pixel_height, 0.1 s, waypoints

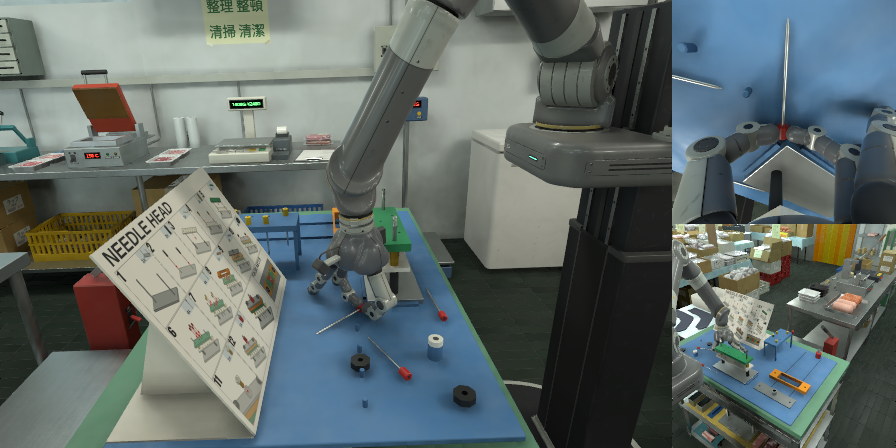R 36 444 710, 5 100 8, -64 -3 77, 7, tips 0 -18 157, 30 117 164, 0 13 159, -30 111 168. Base. Camera 458, -1 35 94, 100 3 0

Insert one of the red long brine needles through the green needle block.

R362307018499499498493t500504499i500493506m500494498r500490506 B500500500
